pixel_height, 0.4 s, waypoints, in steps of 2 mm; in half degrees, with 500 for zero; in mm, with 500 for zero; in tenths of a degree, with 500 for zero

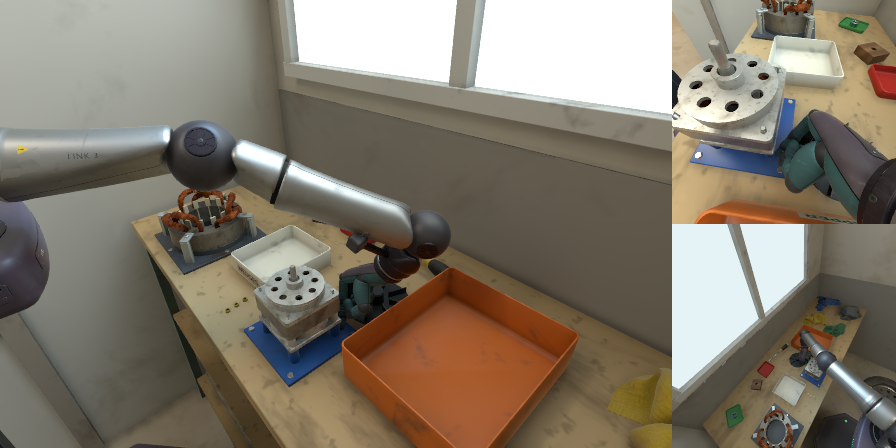R -13 518 509, -34 86 -39, -47 20 86, 0, tips 21 44 80, 18 46 124, 6 44 75, -10 41 66, -22 39 59. Base. Camera 1360, -3 51 86, 100 5 0

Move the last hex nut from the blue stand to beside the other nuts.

R341315421501494497500t500500500i500502501m500500500r500500500l500500500 B500499500
